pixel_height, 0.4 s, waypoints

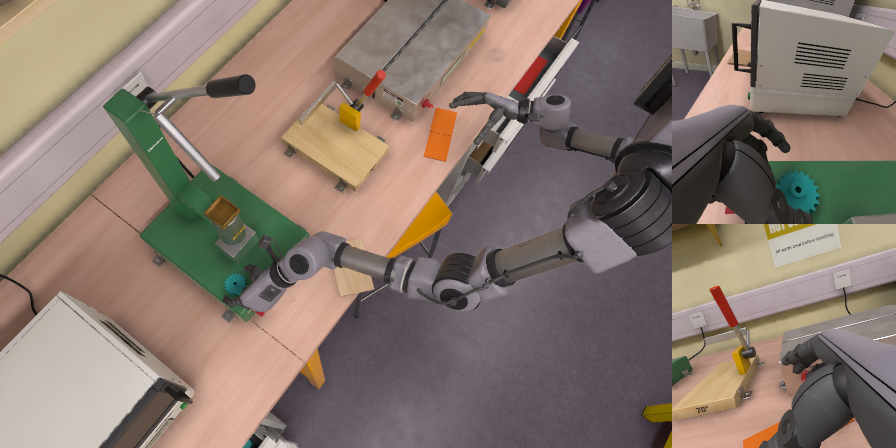R 342 1187 799, -77 54 -33, -52 -25 81, 96, tips 15 -12 123, 26 105 124, 5 106 125, -16 106 122, -40 102 103. L -236 1167 338, -56 74 37, 45 -11 89, 45, tips 15 -5 125, 24 -87 126, 5 -44 74, -11 -40 66, -27 -37 60. Base. Camera 1291, -1 92 39, 100 1 0

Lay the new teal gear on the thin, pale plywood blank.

R465121104 L238284109501500500499t500501500i500501500m500500500r500499500l500499500 B500500500
